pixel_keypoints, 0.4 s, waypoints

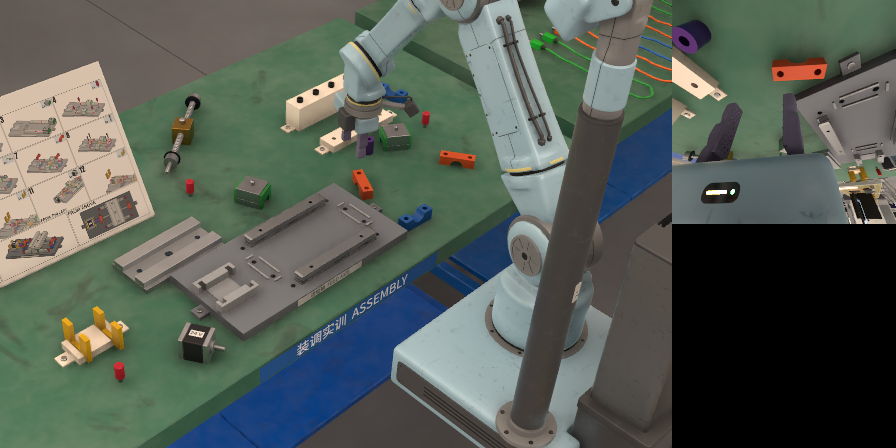R 44 -138 1976, -5 78 63, 43 59 -69, 51. Base. Camera 1217, 4 -77 -63

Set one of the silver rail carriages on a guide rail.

R569266545558330544568360543 B500500500
